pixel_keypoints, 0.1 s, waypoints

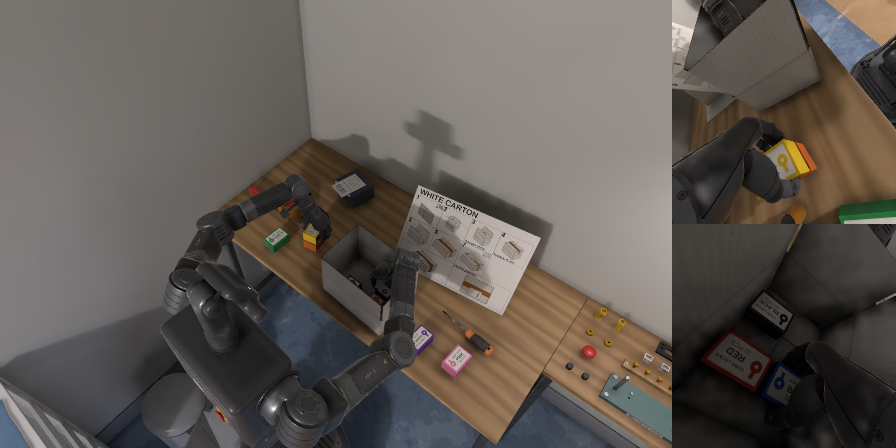R 170 226 1642, 21 74 63, -67 -36 65, 72, tips 15 4 125, 21 92 126, 4 90 125, -13 90 122, -28 90 109. L -87 37 1762, -19 50 84, -84 -52 12, 52, tips 15 -15 124, 21 -81 125, 4 -82 125, -12 -81 121, -27 -78 109. Base. Camera 2273, -3 -62 -78

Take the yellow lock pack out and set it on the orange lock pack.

R543564503558608506540592501t500506500i500494500m500492500r500492500l500492501 L481490503466507503485524502t500503500i500498500m500498500r500497500l500497500 B500500500
